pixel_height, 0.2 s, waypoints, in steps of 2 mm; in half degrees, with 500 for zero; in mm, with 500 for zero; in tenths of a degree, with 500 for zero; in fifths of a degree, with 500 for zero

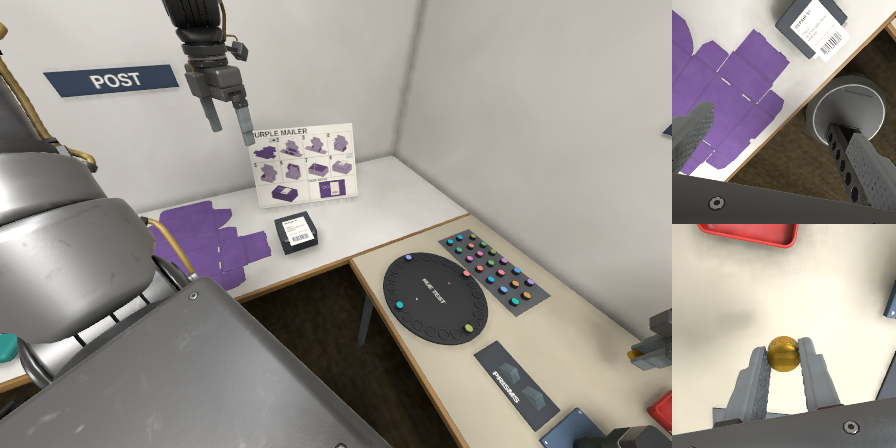R 607 497 139, -1 100 -1, -71 -1 -70, 25. L -228 195 493, 0 100 0, 80 0 -60, 110. Base. Head 37 44. Camera 1464, 0 69 72, 100 0 0

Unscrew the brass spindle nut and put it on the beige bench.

R605335451500532500475 L230131634 B500500499
